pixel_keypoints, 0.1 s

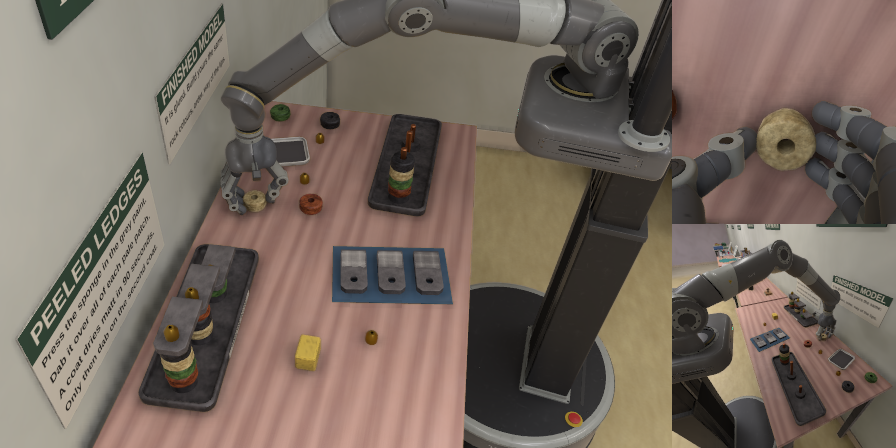R -192 -65 1508, -2 72 69, -98 11 -14, 49, tips 0 -36 175, 30 34 178, 0 37 178, -30 33 178. Base. Camera 1027, 2 -72 -69

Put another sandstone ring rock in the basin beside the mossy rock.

R415398500430456499407459501t500510498i500495499m500490498r500495499 B500500500
